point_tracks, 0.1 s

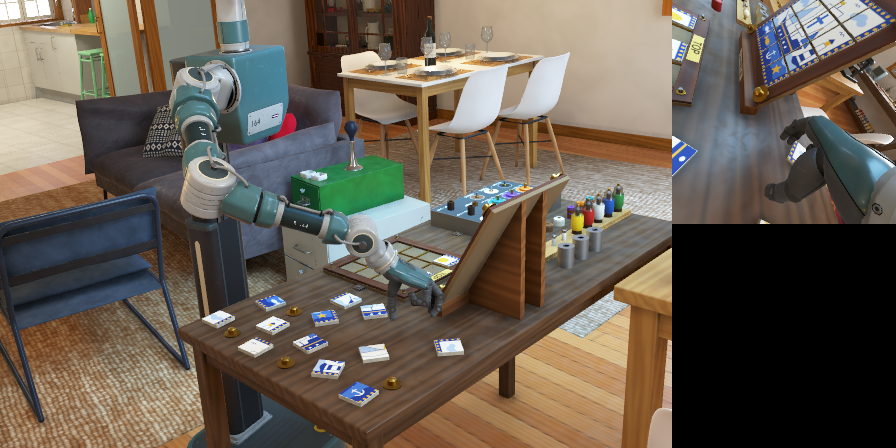R 165 189 1672, 7 94 35, 99 -12 12, 70, tips 15 4 125, 24 89 126, 6 89 126, -10 40 66, -22 39 59. Base. Camera 1605, -7 -94 -34
0: (409.9, 259.6, 1.630)
1: (391.4, 313.8, 1.667)
2: (432.2, 308.3, 1.677)
3: (0.015, 0.004, 0.125)
4: (0.024, 0.089, 0.126)
5: (0.006, 0.089, 0.126)
6: (-0.010, 0.040, 0.066)
7: (-0.022, 0.039, 0.059)
base: (0.000, 0.000, 0.000)

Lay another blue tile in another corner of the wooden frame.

0: (434.2, 267.5, 1.593)
1: (414.1, 321.9, 1.632)
2: (456.6, 318.1, 1.636)
7: (-0.021, 0.040, 0.059)
